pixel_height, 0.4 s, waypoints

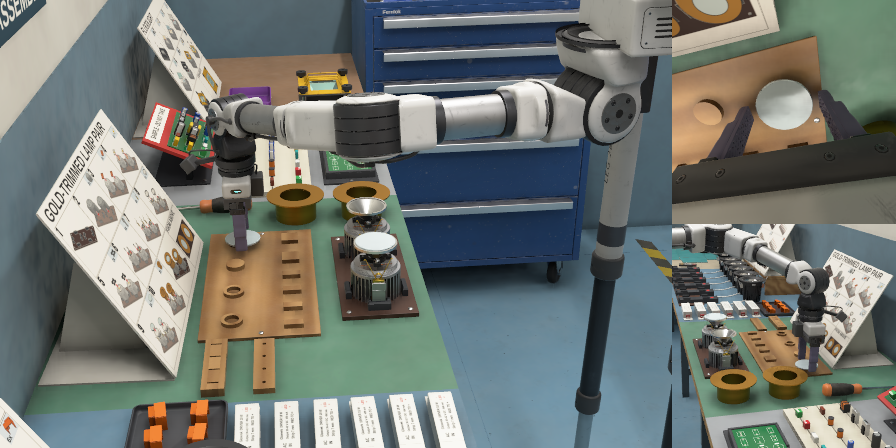R -186 714 1458, 1 100 1, -6 -1 100, 76. Base. Camera 741, -1 43 90, 100 2 0

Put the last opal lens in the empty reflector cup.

R241232027500500500480 B499500500
